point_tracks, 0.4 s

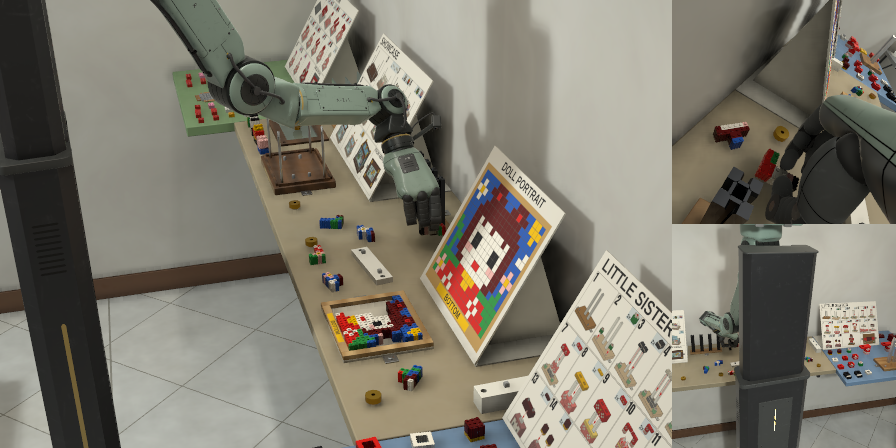R 187 8 2071, 18 89 43, 21 39 -90, 2, tips 22 39 129, 25 68 131, 8 53 82, -13 49 73. Base. Camera 940, -5 -90 -43
0: (419.2, 172.8, 2.020)
1: (426.2, 224.7, 2.081)
2: (429.5, 229.1, 2.061)
3: (0.022, 0.039, 0.129)
4: (0.025, 0.068, 0.131)
5: (0.008, 0.053, 0.082)
6: (-0.013, 0.049, 0.073)
base: (0.000, 0.000, 0.000)

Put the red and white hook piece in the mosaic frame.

0: (423.4, 141.6, 1.950)
1: (430.6, 196.6, 2.011)
2: (433.6, 200.3, 1.993)
3: (0.023, 0.046, 0.126)
4: (0.026, 0.062, 0.128)
5: (0.008, 0.054, 0.076)
6: (-0.013, 0.050, 0.068)
